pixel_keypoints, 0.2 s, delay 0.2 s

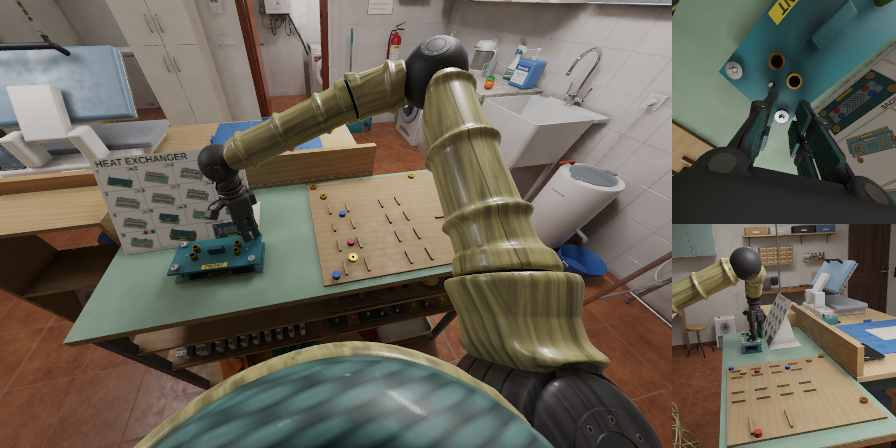R -266 22 682, 1 70 72, -63 -55 54, 25. Base. Head -19 46. Camera 597, 0 -70 -71

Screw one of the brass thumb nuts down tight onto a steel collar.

R423430549438484543428472542 B500500500
